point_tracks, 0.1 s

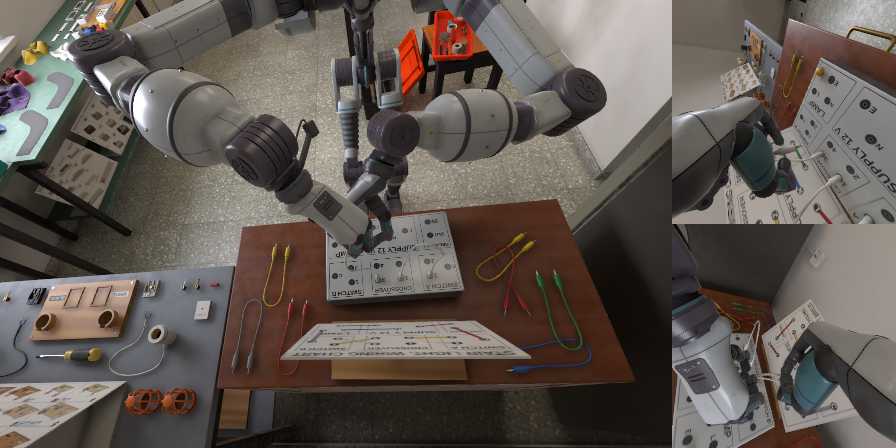R 28 39 613, 16 49 86, 77 48 -42, 0, tips 24 49 134, 28 65 136, 9 56 78. L 72 53 697, 30 93 20, 93 -25 -25, 14, tips 24 -33 134, 26 -79 135, 9 -55 93. Base. Camera 799, -16 -48 -86
0: (340.3, 211.4, 0.510)
1: (345.2, 240.4, 0.618)
2: (353.1, 245.5, 0.609)
3: (0.024, 0.049, 0.134)
4: (0.028, 0.065, 0.136)
5: (0.009, 0.056, 0.078)
10: (351.6, 195.7, 0.672)
11: (374.5, 244.7, 0.692)
12: (360.0, 248.1, 0.701)
13: (0.024, -0.033, 0.134)
14: (0.026, -0.079, 0.135)
15: (0.009, -0.055, 0.093)
base: (0.000, 0.000, 0.000)

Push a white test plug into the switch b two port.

0: (340.5, 211.1, 0.510)
1: (345.3, 240.2, 0.617)
2: (353.3, 245.3, 0.609)
3: (0.027, 0.067, 0.124)
4: (0.031, 0.049, 0.125)
10: (351.9, 195.8, 0.672)
11: (373.5, 245.1, 0.692)
12: (361.1, 248.1, 0.700)
13: (0.024, -0.036, 0.134)
14: (0.027, -0.074, 0.135)
